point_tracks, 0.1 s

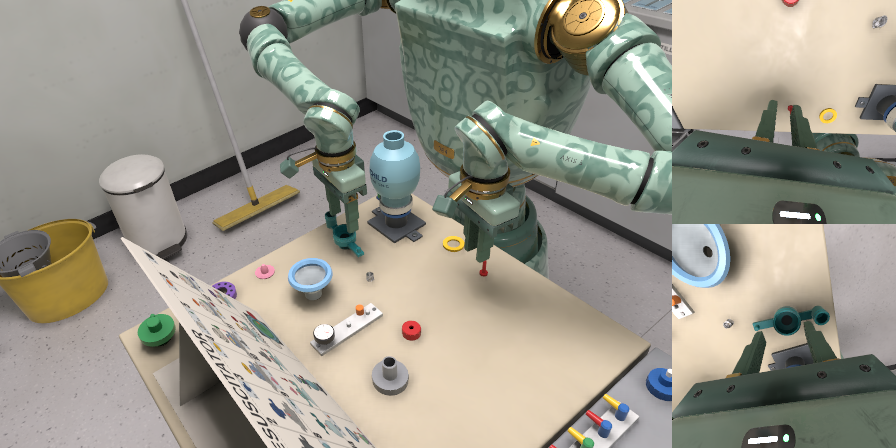R 14 -14 1023, 10 77 63, -49 -51 70, 54. L 226 39 883, 9 77 64, -44 -54 71, 20. Base. Camera 712, -10 -77 -63
0: (336.1, 161.1, 0.948)
1: (352.9, 225.8, 0.997)
2: (332.7, 205.7, 1.049)
10: (482.3, 186.8, 0.807)
11: (468.5, 240.3, 0.898)
12: (484.1, 254.7, 0.869)
base: (0.000, 0.000, 0.000)

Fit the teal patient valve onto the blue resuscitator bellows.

0: (335.6, 165.7, 0.958)
1: (352.4, 229.5, 1.007)
2: (332.4, 209.4, 1.059)
10: (482.1, 186.8, 0.807)
11: (468.3, 240.2, 0.898)
12: (483.9, 254.7, 0.869)
